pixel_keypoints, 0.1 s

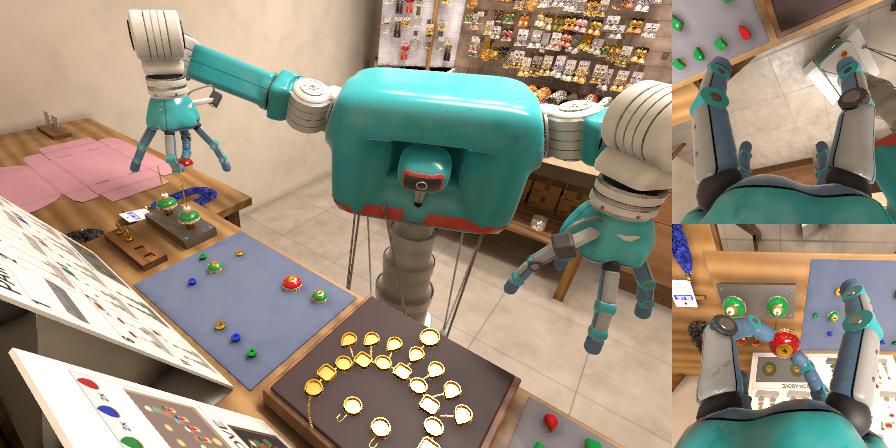R -275 -102 681, -3 85 52, 11 52 -85, 27, tips 0 -22 110, 75 0 122, 0 18 111, -82 0 119. L 291 90 460, -3 85 53, -97 -16 20, 126, tips 0 73 123, 73 0 123, 0 -73 123, -73 0 123. Base. Camera 431, 3 -85 -53

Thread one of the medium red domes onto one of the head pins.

R331321516346416506342426525t500503499i500500500m500493497r502500501 L778483499 B500500500
